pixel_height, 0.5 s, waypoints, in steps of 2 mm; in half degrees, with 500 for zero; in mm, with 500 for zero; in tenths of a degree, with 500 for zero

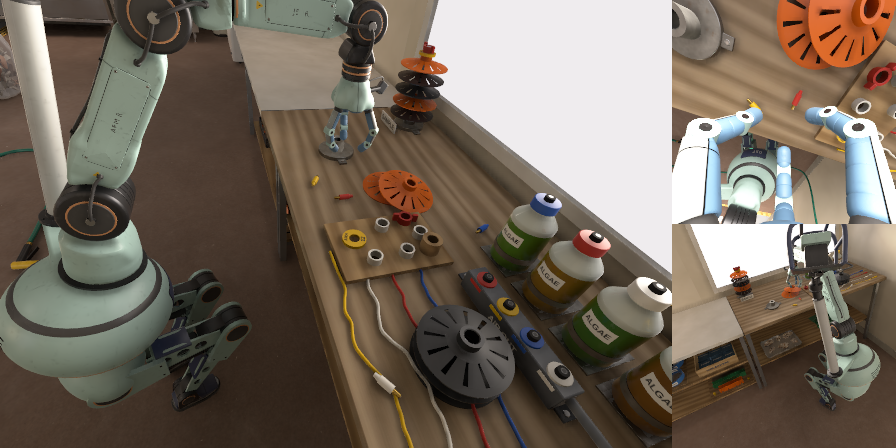R 65 378 704, 0 100 0, 18 0 -98, 56, tips 0 -36 146, 31 18 146, -31 18 146. Base. Camera 1324, 7 67 74, 99 -10 0

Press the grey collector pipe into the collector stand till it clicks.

R346141473500500500501t500500500i500501500m500500500 B539428500
